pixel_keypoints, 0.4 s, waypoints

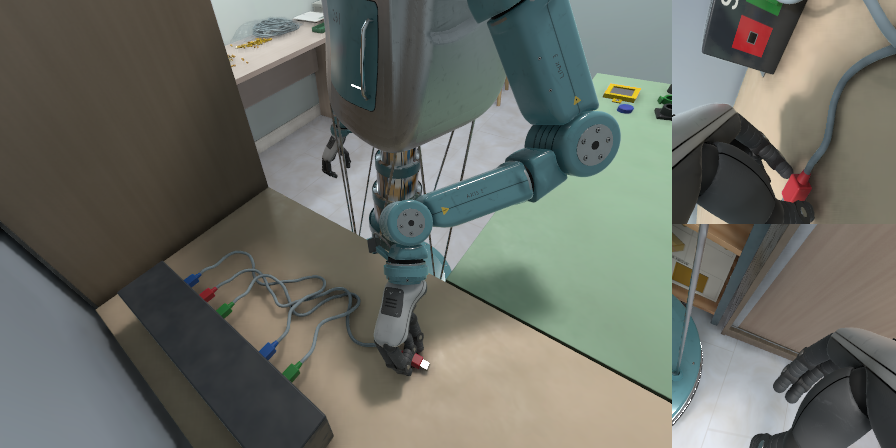R 18 -199 1223, 36 56 75, -82 57 -3, 43, tips 15 18 124, 21 76 125, 4 76 125. L 123 215 540, 45 78 44, 55 -63 55, 15, tips 15 -26 124, 15 -68 126, 6 -43 74. Base. Camera 1339, -10 -70 -70

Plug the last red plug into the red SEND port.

R492382500512410500496426500t500500500i500500500m500500500 L545623502578688494572705506t500493500i501511500m500500500
